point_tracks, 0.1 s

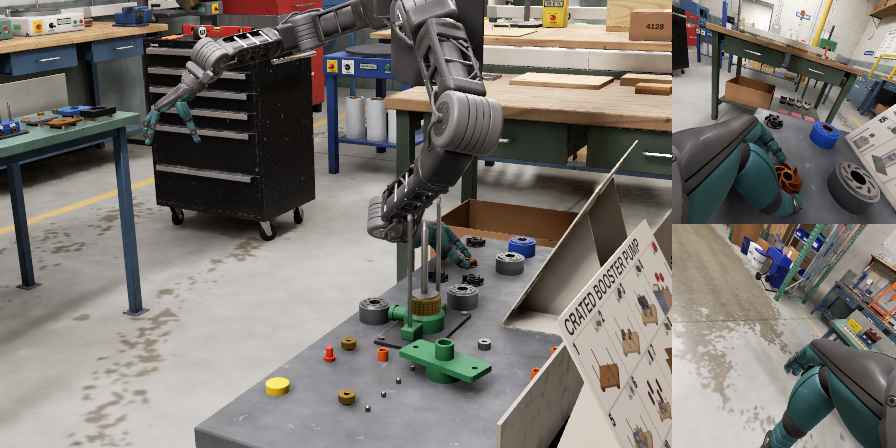R -402 -210 2228, 2 95 30, -100 3 -3, 96, tips 15 -12 123, 21 106 124, 4 106 125, -13 107 122. L 274 73 1920, 75 66 6, -18 30 -94, 31, tips 15 -15 125, 15 -78 126, 6 -43 74, -10 -40 66. Base. Camera 663, -2 -95 -30
0: (167.8, 89.1, 2.192)
1: (195.3, 137.0, 2.229)
2: (148.0, 138.5, 2.226)
3: (0.015, -0.012, 0.123)
4: (0.021, 0.106, 0.124)
5: (0.004, 0.106, 0.125)
6: (-0.013, 0.107, 0.122)
10: (421.9, 220.2, 1.913)
11: (463.5, 261.3, 1.896)
12: (464.7, 253.4, 1.944)
13: (0.015, -0.015, 0.125)
14: (0.015, -0.078, 0.126)
15: (0.006, -0.043, 0.074)
16: (-0.010, -0.040, 0.066)
base: (0.000, 0.000, 0.000)

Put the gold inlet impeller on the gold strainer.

0: (167.7, 89.1, 2.191)
1: (195.2, 137.0, 2.229)
2: (147.9, 138.5, 2.226)
10: (421.5, 220.6, 1.912)
11: (463.2, 261.0, 1.901)
12: (464.2, 254.7, 1.938)
13: (0.015, -0.023, 0.125)
14: (0.015, -0.072, 0.126)
15: (0.006, -0.044, 0.074)
16: (-0.010, -0.041, 0.065)
